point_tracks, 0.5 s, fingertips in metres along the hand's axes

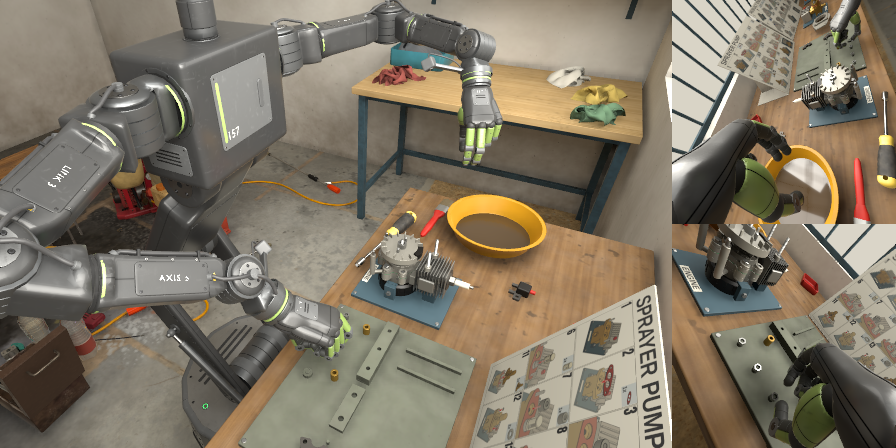R -23 219 754, 9 80 60, 100 -8 -4, 9, tips 17 30 106, 18 64 108, 6 44 74, -9 40 66, -22 39 60. L 288 -157 945, 2 81 59, -1 -59 81, 46, tips 15 -16 124, 24 -77 125, 7 -78 125, -10 -40 66, -21 -39 59. Base. Camera 1476, -2 -80 -60
0: (313.8, 300.8, 0.682)
1: (313.6, 348.2, 0.755)
2: (330.3, 347.1, 0.753)
3 thumb: (0.017, 0.030, 0.106)
4 index: (0.018, 0.064, 0.108)
5 middle: (0.006, 0.044, 0.074)
6 ring: (-0.009, 0.040, 0.066)
7 little: (-0.022, 0.039, 0.060)
10: (474.8, 98.7, 0.874)
11: (461.8, 145.2, 0.972)
12: (469.5, 158.9, 0.918)
13 thumb: (0.015, -0.016, 0.124)
14 index: (0.024, -0.077, 0.125)
15 middle: (0.007, -0.078, 0.125)
16 ring: (-0.010, -0.040, 0.066)
17 little: (-0.021, -0.039, 0.059)
base: (0.000, 0.000, 0.000)

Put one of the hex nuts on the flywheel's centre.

0: (315.2, 308.8, 0.698)
1: (314.9, 354.6, 0.770)
2: (331.1, 353.5, 0.769)
3 thumb: (0.017, 0.029, 0.106)
4 index: (0.017, 0.064, 0.108)
7 little: (-0.021, 0.039, 0.060)
10: (474.7, 98.6, 0.874)
11: (461.6, 145.1, 0.972)
12: (469.3, 158.8, 0.918)
14 index: (0.024, -0.078, 0.125)
